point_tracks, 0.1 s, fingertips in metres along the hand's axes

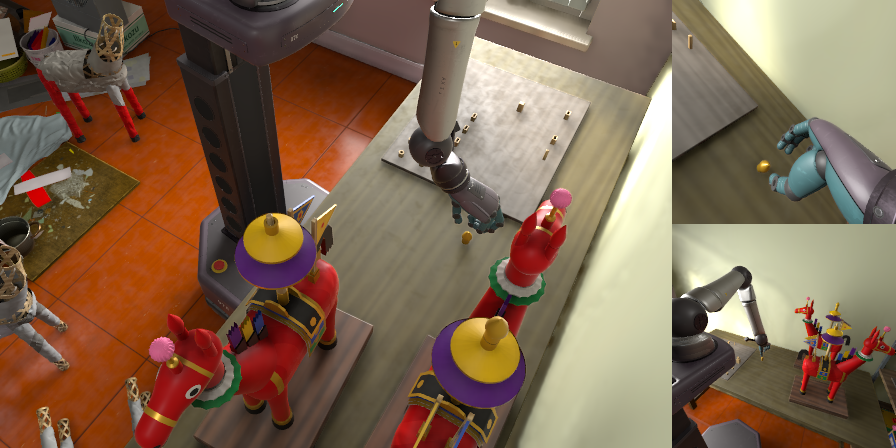R 281 -4 1127, 0 58 81, 96 24 -17, 37, tips 15 21 124, 24 73 126, 7 73 125, -10 40 66, -21 39 60. Base. Camera 1672, 0 -58 -81
0: (483.9, 183.7, 1.029)
1: (457.1, 217.6, 1.132)
2: (484.9, 224.2, 1.122)
3 thumb: (0.015, 0.021, 0.124)
4 index: (0.024, 0.073, 0.126)
5 middle: (0.007, 0.073, 0.125)
6 ring: (-0.010, 0.040, 0.066)
7 little: (-0.021, 0.039, 0.060)
base: (0.000, 0.000, 0.000)

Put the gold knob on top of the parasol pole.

0: (481.3, 188.5, 1.044)
1: (455.5, 221.6, 1.147)
2: (482.7, 227.9, 1.137)
4 index: (0.024, 0.072, 0.125)
7 little: (-0.022, 0.039, 0.060)
